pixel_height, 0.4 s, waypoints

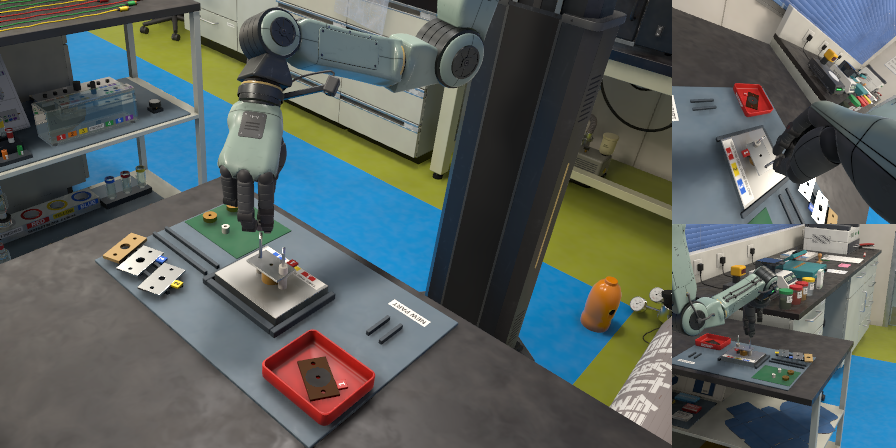R -72 514 769, 0 100 0, -14 0 -99, 2, tips 20 44 148, 31 64 150, 8 66 149, -14 52 68. Base. Camera 641, 4 56 83, 100 -8 0

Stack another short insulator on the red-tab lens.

R261221119500500500498t500507498i499496499m500497498r500500500 B500500500
